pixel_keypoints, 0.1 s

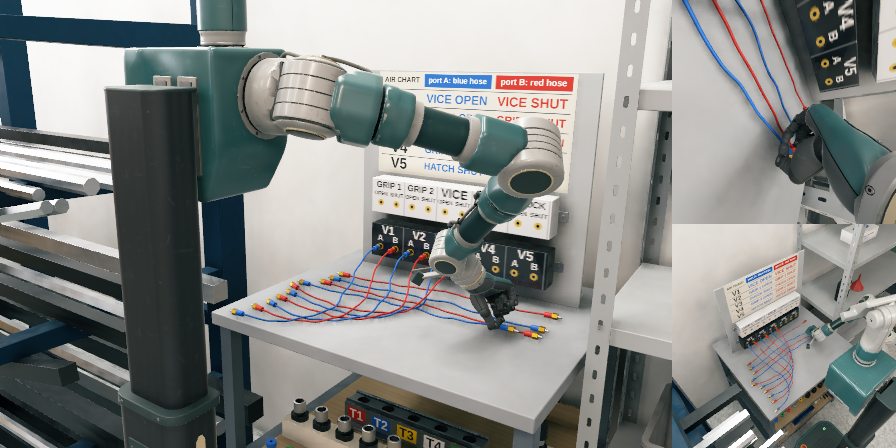R 343 219 1314, 39 92 -3, 54 -20 81, 0, tips 18 40 107, 19 51 108, 6 43 68, -10 40 60, -21 40 54. Base. Camera 562, 0 -97 -26

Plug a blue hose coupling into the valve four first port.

R641562499664641504666637505t502515491i503486491m500500497r500501498l500501498 B500500500
